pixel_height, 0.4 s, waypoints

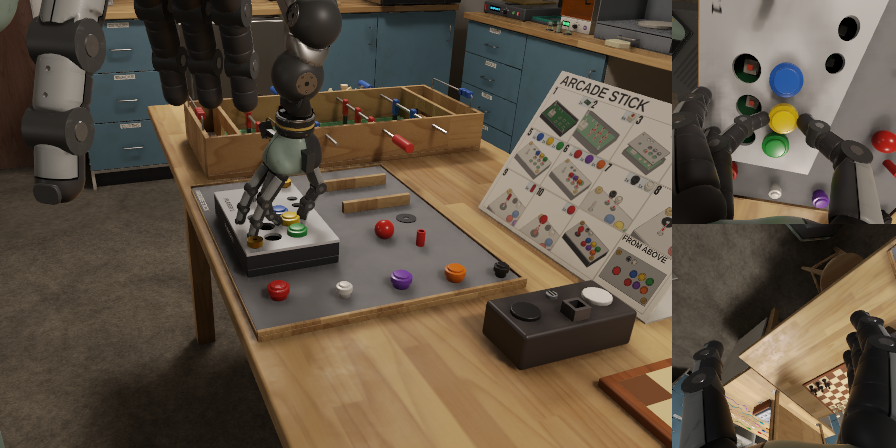R -93 90 310, 0 100 0, 23 0 97, 126, tips 0 -75 145, 23 74 147, 0 74 147, -23 74 147. L -65 432 929, -6 99 11, 85 0 52, 27, tips 0 22 145, 23 -78 145, 0 -22 146, -23 -77 145. Base. Camera 507, 1 44 90, 100 -2 0

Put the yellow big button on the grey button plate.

R149113417 L289213074500500500505t500502500i500500500m500498500r500499500 B500500500
